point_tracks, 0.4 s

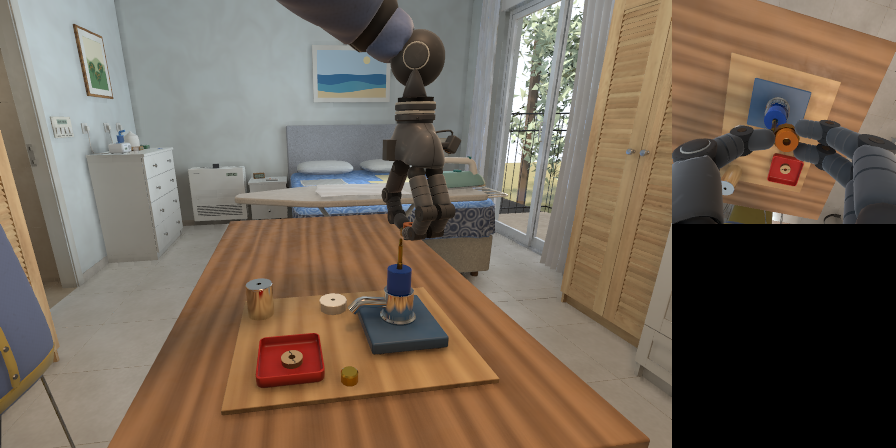R 122 15 579, 2 96 29, 32 27 -91, 22, tips 0 -22 158, 15 22 160, -15 23 160. Base. Camera 1197, -1 -96 -28
0: (411.8, 159.0, 0.544)
1: (402.2, 228.7, 0.598)
2: (415.1, 235.9, 0.560)
3: (0.000, -0.022, 0.158)
4: (0.015, 0.022, 0.160)
5: (-0.015, 0.023, 0.160)
base: (0.000, 0.000, 0.000)

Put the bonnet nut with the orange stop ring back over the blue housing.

0: (403.6, 160.2, 0.556)
1: (396.3, 229.5, 0.603)
2: (404.8, 234.1, 0.579)
3: (0.000, -0.016, 0.155)
4: (0.015, 0.016, 0.158)
5: (-0.015, 0.017, 0.157)
